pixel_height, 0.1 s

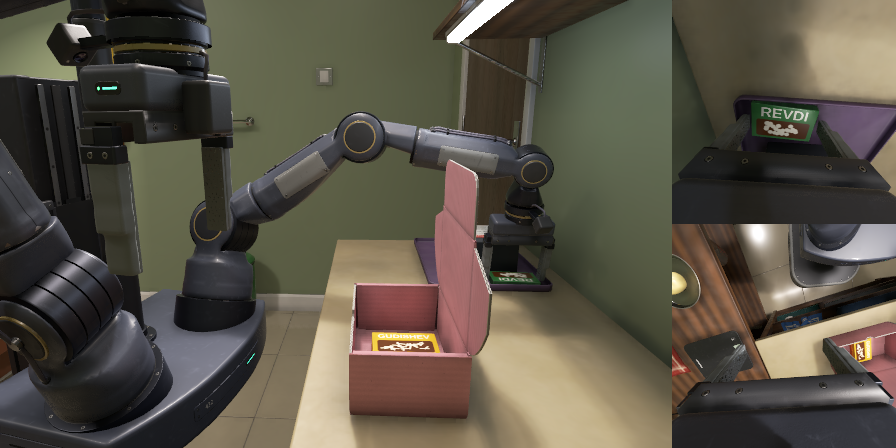R -124 89 338, 0 100 0, 27 0 96, 110. L 355 313 850, 1 99 17, -100 0 9, 97. Base. Camera 341, 0 24 97, 100 1 0

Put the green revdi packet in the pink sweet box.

R178232252500500500500 L512274023500500500498 B500500500
